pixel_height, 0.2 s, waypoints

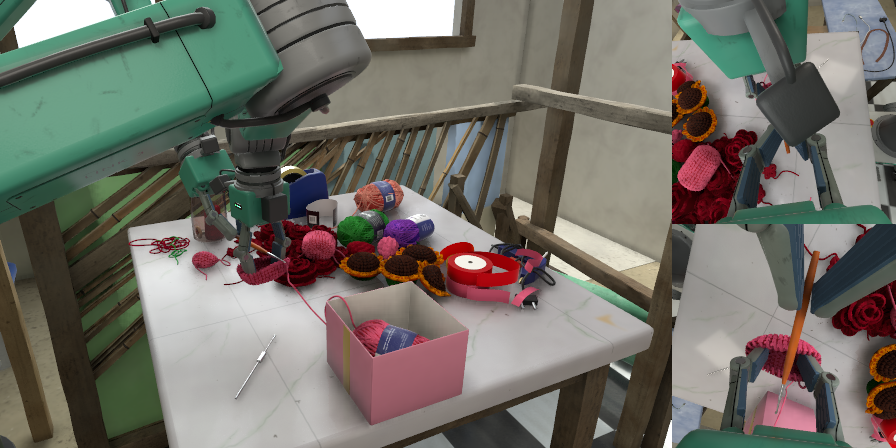R -111 371 706, 0 100 0, 75 0 67, 36. L -160 334 760, 47 71 -53, -75 0 -66, 7. Camera 458, 0 39 92, 100 0 0

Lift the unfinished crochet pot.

R263266086500500500501 L244234124500500500494
